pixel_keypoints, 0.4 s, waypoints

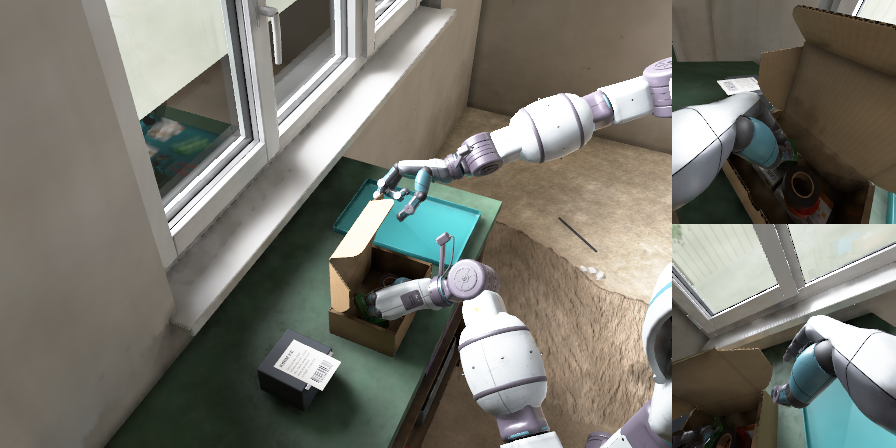R 133 -41 1490, -55 83 -5, -73 -46 50, 32, tips 21 22 153, 22 94 155, 9 55 92. L 84 165 1369, -37 11 92, 84 -39 39, 0, tips 25 -50 152, 26 -65 155, 8 -56 79. Camera 1886, -2 -73 -68

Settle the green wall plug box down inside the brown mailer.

R582430480563499480548486478t500500500i500500500m500500500 L560610504541607505531615503t497491497i501511496m500500500
